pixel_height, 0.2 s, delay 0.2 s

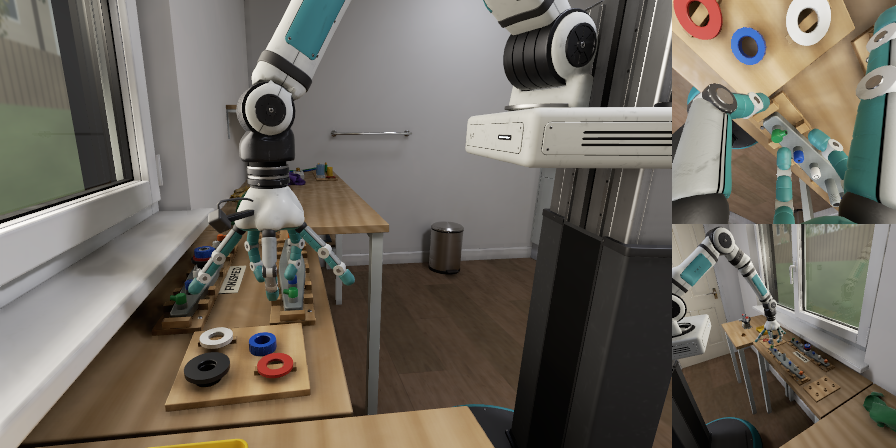R -96 226 518, 0 100 1, -11 -1 99, 59, tips 0 -37 146, 108 -35 133, 22 30 146, -23 31 146, -111 -36 130. Base. Camera 300, 0 25 97, 100 0 0

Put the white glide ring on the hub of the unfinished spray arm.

R255287073499436500502t500499500i504499496m501501500r500500500l499500499 B500500500
